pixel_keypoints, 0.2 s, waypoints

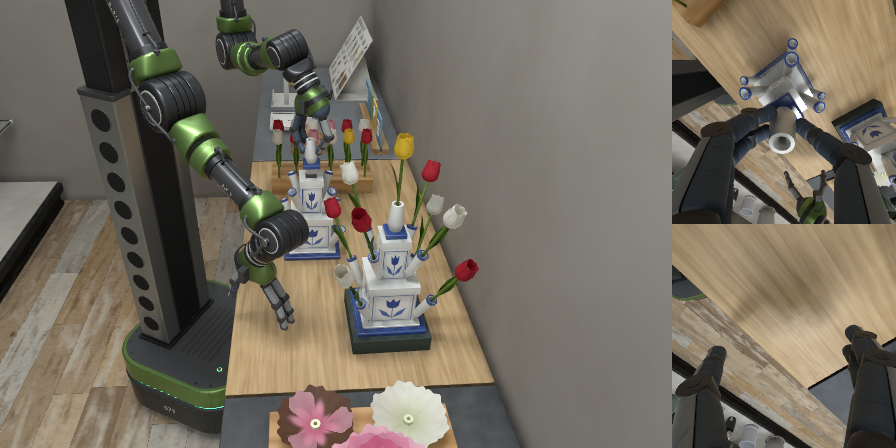R -164 176 1113, -3 81 58, 85 32 -41, 126, tips 0 -75 146, 12 74 147, -12 74 147. L -58 -188 1282, -3 82 57, 82 35 -45, 20, tips 0 19 145, 12 -16 146, -12 -19 146. Base. Camera 873, 2 -82 -57

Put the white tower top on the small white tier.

R419557500 L476320503480391507472387501t500489496i500508497m500511496 B500500500
